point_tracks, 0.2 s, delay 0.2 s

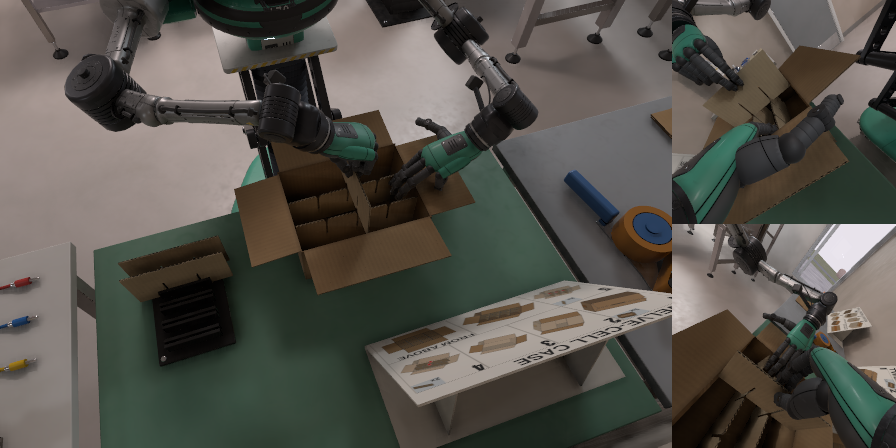R 30 -98 787, 8 52 85, 93 -35 12, 0, tips 15 40 124, 24 54 125, 6 52 126, -10 43 56, -22 42 51. L 186 -89 910, -12 55 83, 95 -18 26, 66, tips 115 -41 51, 23 -120 117, 4 -123 122, -14 -121 116, -17 -40 55. Base. Camera 812, -1 -52 -85
0: (347.9, 120.0, 0.685)
1: (346.7, 170.0, 0.786)
2: (357.0, 166.2, 0.789)
3: (0.015, 0.040, 0.124)
4: (0.024, 0.054, 0.125)
5: (0.006, 0.052, 0.126)
6: (-0.010, 0.043, 0.056)
7: (-0.022, 0.042, 0.051)
10: (443.8, 138.7, 0.811)
11: (443.4, 176.5, 0.921)
12: (406.3, 183.1, 0.899)
13: (0.115, -0.041, 0.051)
14: (0.023, -0.120, 0.117)
15: (0.004, -0.123, 0.122)
16: (-0.014, -0.121, 0.116)
17: (-0.017, -0.040, 0.055)
base: (0.000, 0.000, 0.000)

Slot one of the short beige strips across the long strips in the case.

0: (348.0, 125.4, 0.695)
1: (346.7, 174.1, 0.796)
2: (357.1, 170.3, 0.798)
3: (0.014, 0.052, 0.120)
4: (0.023, 0.049, 0.124)
5: (0.006, 0.046, 0.122)
6: (-0.010, 0.042, 0.056)
7: (-0.021, 0.042, 0.050)
10: (443.8, 138.7, 0.811)
11: (443.4, 176.5, 0.921)
12: (406.2, 183.1, 0.899)
14: (0.022, -0.120, 0.117)
15: (0.004, -0.124, 0.122)
17: (-0.017, -0.039, 0.055)
